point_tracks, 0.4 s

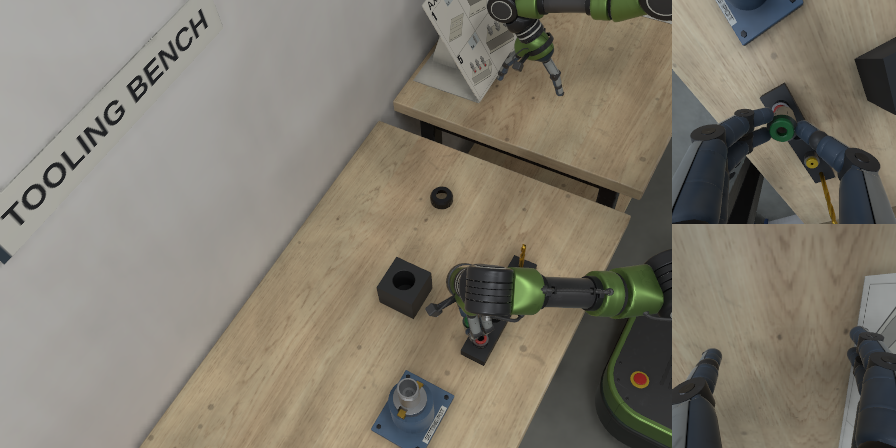R 474 -348 1717, 15 54 83, -83 -38 40, 126, tips 0 -75 146, 12 74 147, -12 74 147. L 254 182 1337, 17 57 80, -38 -71 59, 22, tips 0 20 145, 12 -19 146, -12 -20 146. Base. Camera 1373, -15 -54 -83
0: (533.4, 43.3, 1.618)
1: (558.4, 89.4, 1.688)
2: (501.8, 71.5, 1.747)
3: (0.000, -0.075, 0.146)
4: (0.012, 0.074, 0.147)
5: (-0.012, 0.074, 0.147)
10: (467.6, 287.4, 1.240)
11: (463.6, 310.2, 1.349)
12: (474.5, 327.9, 1.324)
13: (0.000, 0.020, 0.145)
14: (0.012, -0.019, 0.146)
15: (-0.012, -0.020, 0.146)
base: (0.000, 0.000, 0.000)

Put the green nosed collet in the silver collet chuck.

0: (533.5, 43.3, 1.618)
1: (558.4, 89.5, 1.687)
2: (501.8, 71.5, 1.746)
10: (422.9, 321.4, 1.157)
11: (424.4, 346.3, 1.262)
12: (431.4, 359.0, 1.245)
13: (0.000, 0.007, 0.140)
14: (0.012, -0.008, 0.142)
15: (-0.012, -0.009, 0.142)
